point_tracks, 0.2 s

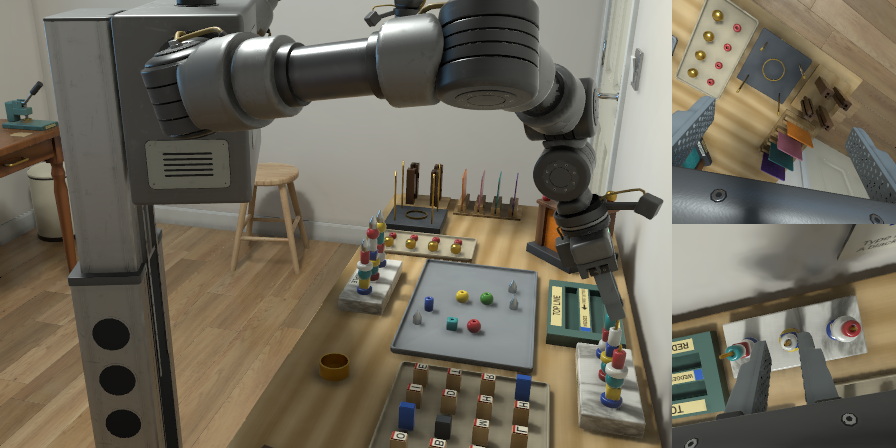R 383 112 954, 40 89 22, -28 35 -89, 24. L 156 -317 1527, 0 93 36, -6 -36 93, 110. Camera 592, 0 -93 -36
0: (585.6, 226.5, 0.927)
1: (612.2, 297.1, 0.974)
2: (614.6, 311.5, 0.934)
10: (408.0, 22.6, 1.483)
11: (401.6, 74.3, 1.587)
12: (410.8, 84.3, 1.466)

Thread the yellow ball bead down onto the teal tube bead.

0: (564.2, 201.9, 0.953)
1: (590.7, 270.5, 1.004)
2: (592.6, 286.2, 0.956)
10: (407.6, 22.5, 1.484)
11: (401.4, 74.2, 1.588)
12: (410.5, 84.2, 1.467)
